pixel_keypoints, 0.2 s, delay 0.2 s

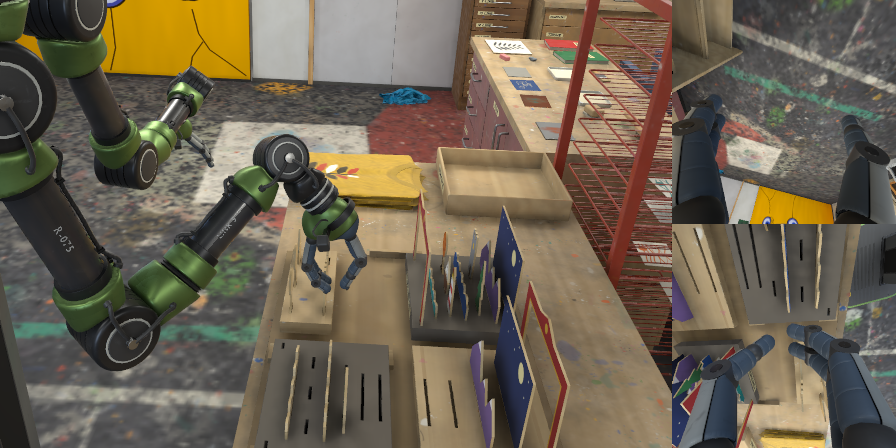R -4 95 1168, 5 88 47, -100 2 6, 14, tips 0 -19 146, 12 12 147, -12 12 146. L -403 -156 1817, 3 73 68, -98 16 -13, 126, tips 0 75 145, 12 -74 147, -12 -74 147. Camera 845, 4 -88 -48

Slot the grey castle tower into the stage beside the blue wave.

R485464590496550587482550587t500499499i500501500m500500500 L338353500
